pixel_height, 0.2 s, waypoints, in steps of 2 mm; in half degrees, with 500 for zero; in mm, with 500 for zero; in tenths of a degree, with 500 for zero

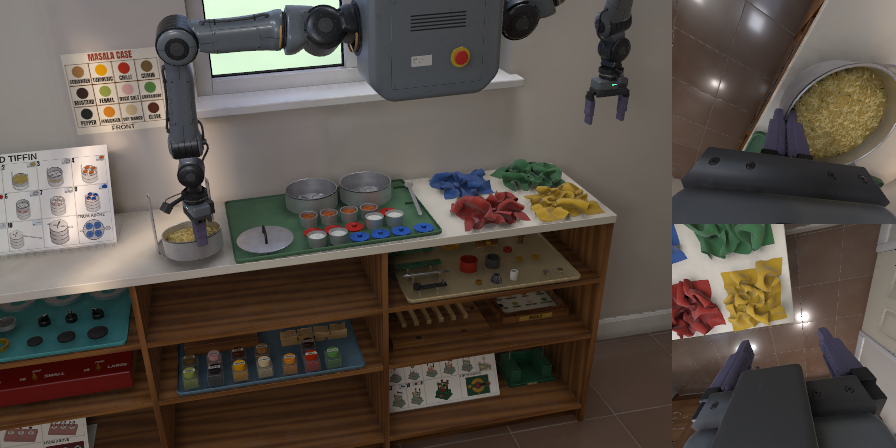R 776 697 2006, 0 100 0, 98 0 22, 94. L -414 902 1707, -1 100 2, -50 -2 86, 6. Base. Camera 1822, -2 45 89, 100 4 0

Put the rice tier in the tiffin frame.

R603117563 L198238460501500501494 B500500500
